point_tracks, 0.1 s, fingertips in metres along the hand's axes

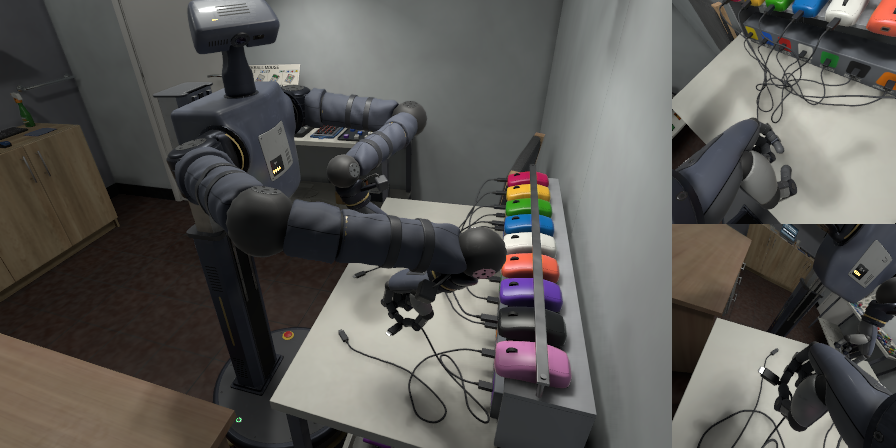R 121 180 737, -1 88 48, -71 -35 62, 0, tips 18 38 106, 19 51 108, 7 45 63, -10 42 57, -22 42 51. L 101 76 971, -2 100 7, -76 3 -65, 10, tips 17 -30 107, 18 -65 108, 6 -44 74, -10 -40 66, -21 -39 59. Base. Camera 672, -8 -86 -51
0: (408.0, 268.4, 0.679)
1: (406.4, 325.9, 0.731)
2: (397.4, 320.4, 0.743)
3 thumb: (0.018, 0.038, 0.106)
4 index: (0.019, 0.051, 0.108)
5 middle: (0.007, 0.045, 0.063)
6 ring: (-0.010, 0.042, 0.057)
7 little: (-0.022, 0.042, 0.051)
10: (379.0, 204.5, 0.963)
11: (373.0, 255.5, 0.962)
12: (381.7, 254.6, 0.981)
13 thumb: (0.017, -0.030, 0.107)
14 index: (0.018, -0.065, 0.108)
15 middle: (0.006, -0.044, 0.074)
16 ring: (-0.010, -0.040, 0.066)
17 little: (-0.021, -0.039, 0.059)
base: (0.000, 0.000, 0.000)

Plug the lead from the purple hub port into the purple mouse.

0: (414.9, 257.2, 0.685)
1: (415.2, 315.0, 0.737)
2: (404.7, 311.6, 0.745)
3 thumb: (0.019, 0.047, 0.102)
4 index: (0.021, 0.043, 0.103)
5 middle: (0.007, 0.044, 0.064)
6 ring: (-0.010, 0.043, 0.056)
10: (378.9, 204.5, 0.963)
11: (372.9, 255.5, 0.962)
12: (381.6, 254.6, 0.981)
13 thumb: (0.017, -0.029, 0.107)
14 index: (0.017, -0.065, 0.108)
17 little: (-0.021, -0.040, 0.059)
